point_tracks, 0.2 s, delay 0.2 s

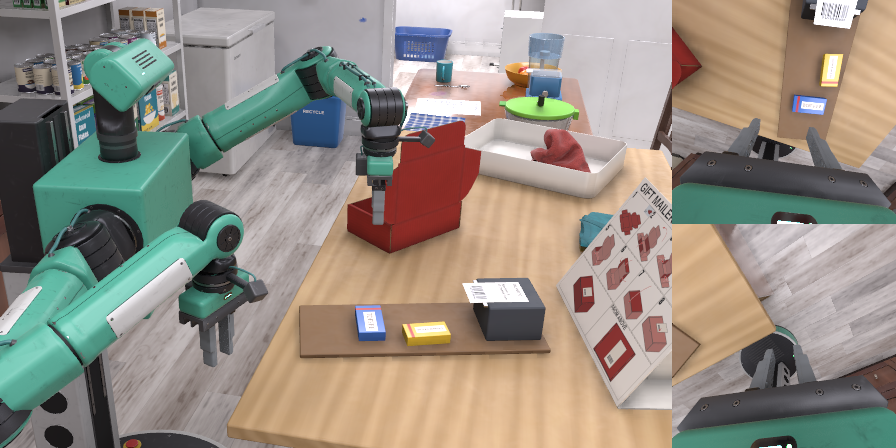R -181 196 1170, -2 91 42, -52 35 -78, 28. L 82 -28 1498, -1 90 43, -2 43 -90, 68. Base. Camera 838, 1 -91 -42
0: (213.4, 282.5, 1.120)
1: (227.1, 343.3, 1.189)
2: (207.3, 358.4, 1.152)
10: (378.7, 151.3, 1.447)
11: (377.1, 218.4, 1.458)
12: (375.9, 199.8, 1.538)
base: (0.000, 0.000, 0.000)

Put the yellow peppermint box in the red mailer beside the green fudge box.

0: (213.3, 282.5, 1.119)
1: (227.0, 343.4, 1.189)
2: (207.2, 358.4, 1.152)
10: (409.1, 191.8, 1.413)
11: (409.6, 260.2, 1.424)
12: (402.5, 239.3, 1.504)
